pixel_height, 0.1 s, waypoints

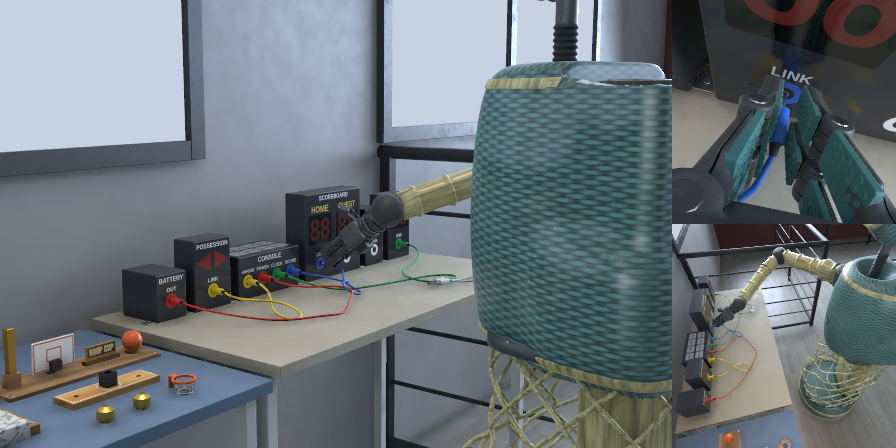R -13 445 2317, -62 60 51, 63 0 77, 14. Base. Camera 515, 0 15 99, 100 0 0

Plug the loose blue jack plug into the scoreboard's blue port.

R329255069500500500486
